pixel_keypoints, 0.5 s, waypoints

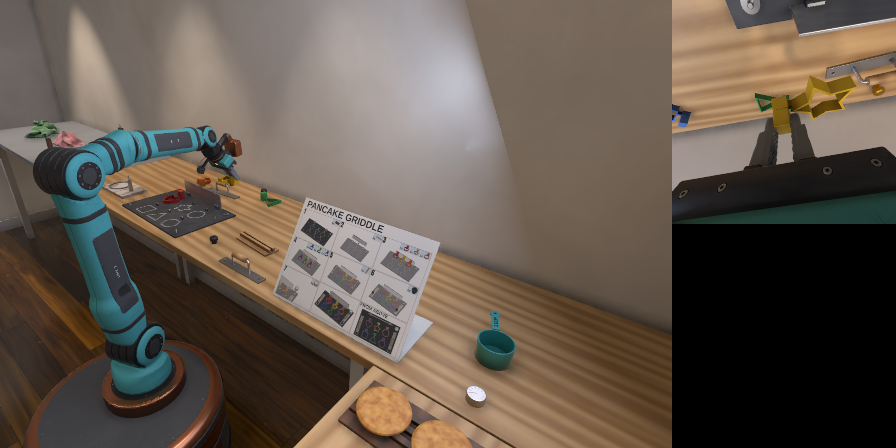R -421 -198 1633, 33 53 78, -81 -26 52, 17. Base. Camera 695, 3 -90 -43

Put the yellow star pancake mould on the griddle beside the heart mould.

R368392498377419512372419500 B500500500
